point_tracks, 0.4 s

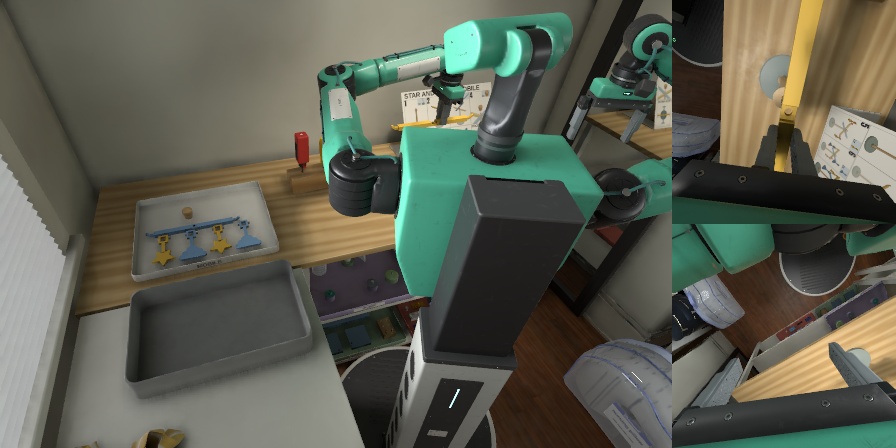R 601 -204 892, -2 75 66, -100 -7 5, 110. L 344 -342 1275, -3 74 67, -32 -64 70, 17. Base. Camera 890, 2 -75 -66
0: (624.7, 81.7, 0.813)
1: (627.6, 135.4, 0.888)
2: (568.8, 132.0, 0.895)
10: (448.6, 82.3, 1.195)
11: (437.5, 115.9, 1.288)
12: (443.2, 121.0, 1.263)
base: (0.000, 0.000, 0.000)

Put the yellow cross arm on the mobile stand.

0: (624.7, 81.7, 0.813)
1: (627.5, 135.4, 0.888)
2: (568.8, 132.0, 0.895)
10: (447.8, 84.1, 1.195)
11: (438.2, 118.8, 1.282)
12: (441.4, 121.6, 1.267)
